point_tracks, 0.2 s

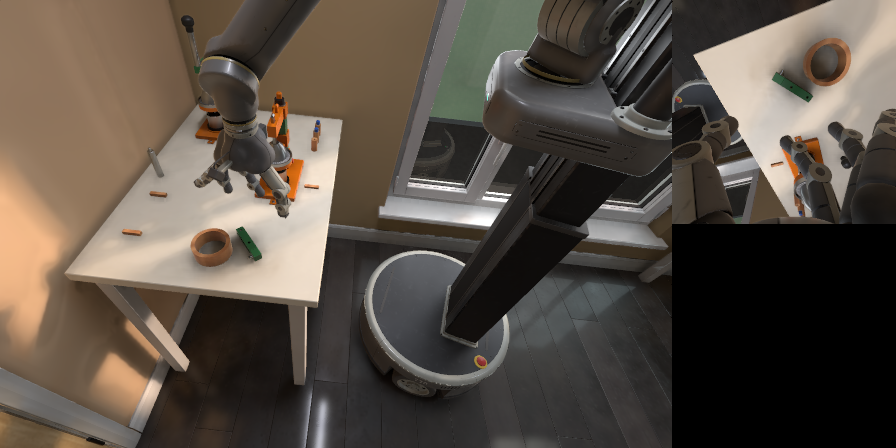R -184 -61 710, -7 64 77, -90 -37 22, 124, tips 0 -75 176, 30 123 158, 0 73 178, -30 5 183. Base. Camera 1426, 8 -67 -74
0: (245.2, 152.9, 0.618)
1: (280.6, 207.6, 0.694)
2: (226.5, 184.9, 0.726)
3: (0.000, -0.075, 0.176)
4: (0.030, 0.123, 0.158)
5: (0.000, 0.073, 0.178)
6: (-0.030, 0.005, 0.183)
base: (0.000, 0.000, 0.000)

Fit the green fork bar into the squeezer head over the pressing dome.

0: (230.6, 170.0, 0.630)
1: (266.7, 223.2, 0.702)
2: (223.5, 192.5, 0.753)
4: (0.030, 0.127, 0.154)
6: (-0.030, -0.006, 0.177)
